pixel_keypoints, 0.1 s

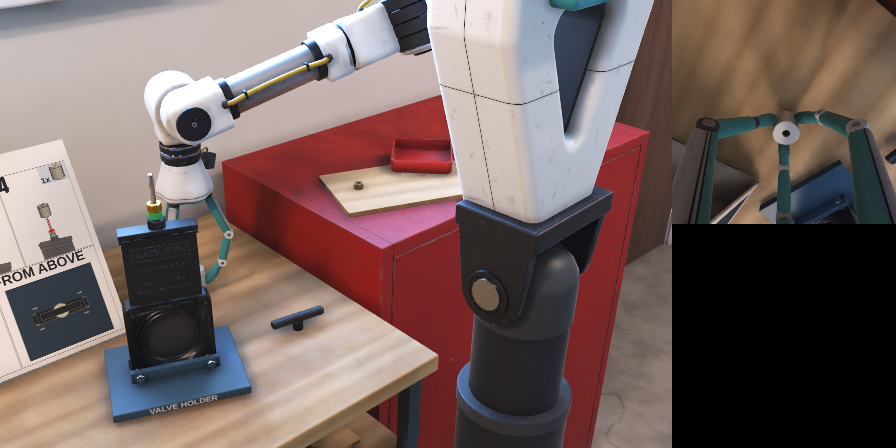R -226 85 1260, 1 89 46, 66 34 -67, 26, tips 0 -17 199, 18 11 199, -17 10 199. Camera 691, -1 -89 -46

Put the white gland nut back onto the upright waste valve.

R347428478349529475361538483t500513496i482489493m518490493
